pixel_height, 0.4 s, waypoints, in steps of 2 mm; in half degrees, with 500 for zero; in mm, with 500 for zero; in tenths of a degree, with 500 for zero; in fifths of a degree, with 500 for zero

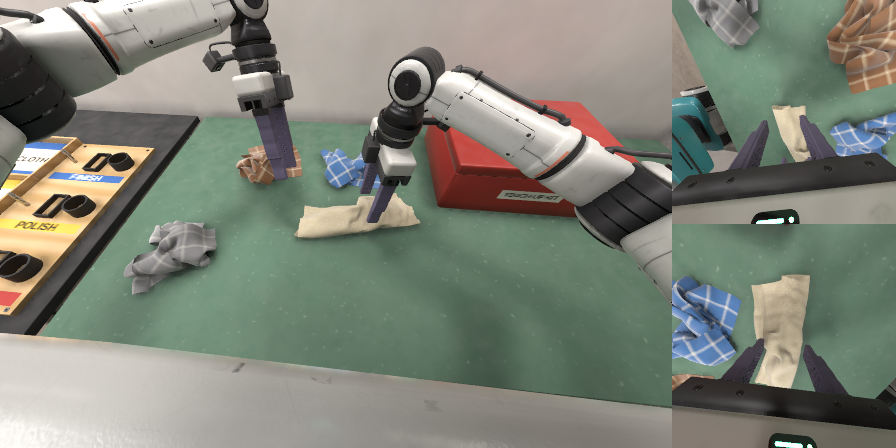R 75 401 346, -13 99 -1, 11 1 -99, 73. L -105 328 380, 14 92 -36, 11 34 93, 58. Base. Head 6 54. Camera 1269, 0 81 58, 100 0 0

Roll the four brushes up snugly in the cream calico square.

R367210420500500501500 L285166470 B500500500
